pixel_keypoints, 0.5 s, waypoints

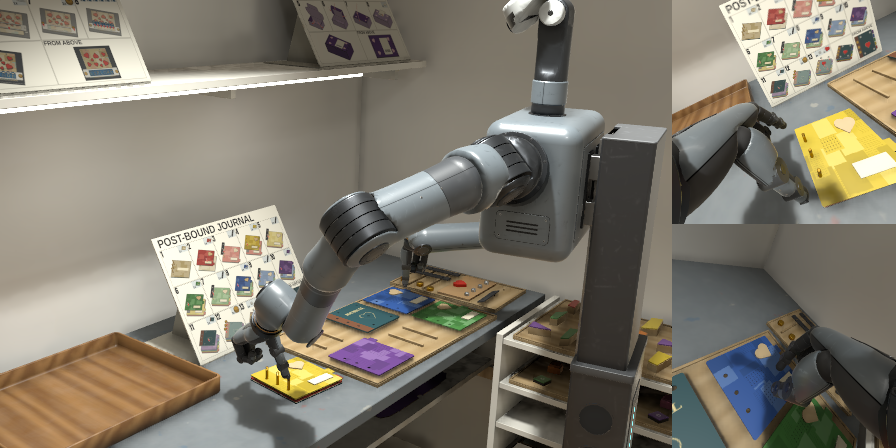R 187 144 2160, -12 95 27, 27 -23 93, 7, tips 17 30 124, 25 63 124, 6 44 75, -13 40 67. L -145 286 1672, 17 87 46, 77 18 -61, 64, tips 17 8 123, 29 -101 125, 6 -44 75, -13 -40 67. Base. Camera 806, 3 -96 -27

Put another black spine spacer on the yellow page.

R600490572595550576599548570t500500500i500500501m500500500r500500499 L416636500t500500501i500501501m500500500r500500500 B500500500
